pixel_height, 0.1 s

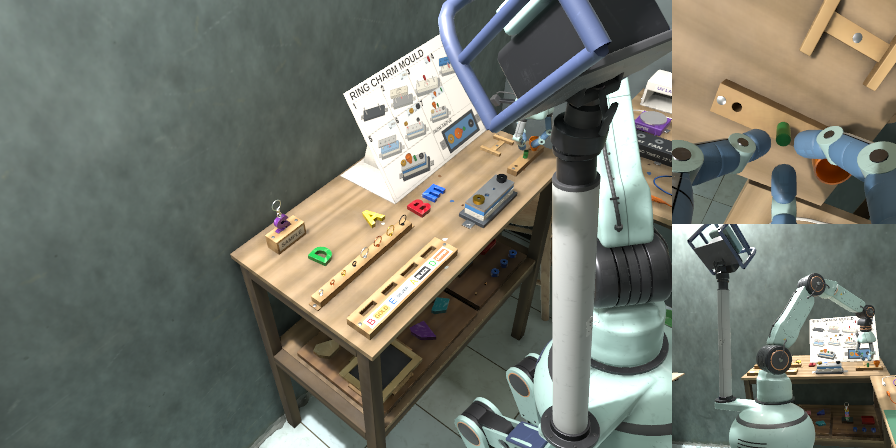R 415 857 1192, 0 100 1, 73 0 69, 19, tips 0 -19 145, 15 8 145, -15 9 145. Base. Camera 923, -6 68 73, 100 9 0

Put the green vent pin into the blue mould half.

R525147047499500500484t500510496i488493494m512493493
